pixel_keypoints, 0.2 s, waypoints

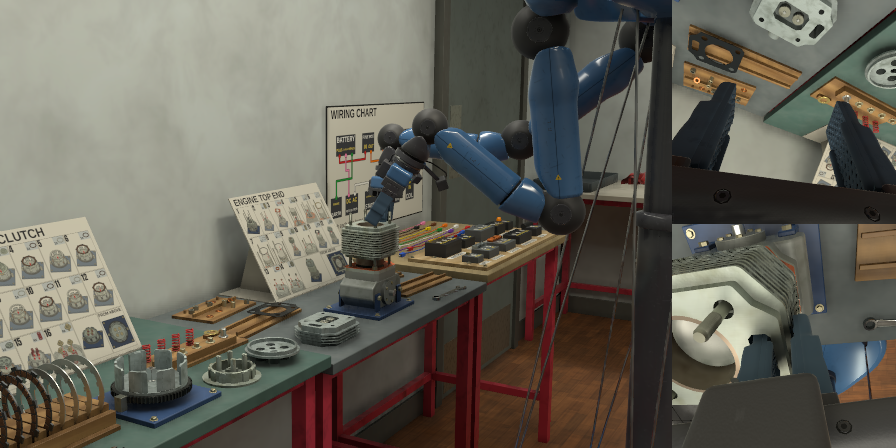R 120 3 2190, -10 99 7, 52 0 85, 15. L 86 -20 1845, -50 82 27, -18 21 -96, 68. Base. Camera 1349, 0 -99 -17

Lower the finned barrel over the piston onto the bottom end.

R551432501543501503548501498 L567415500 B500500500
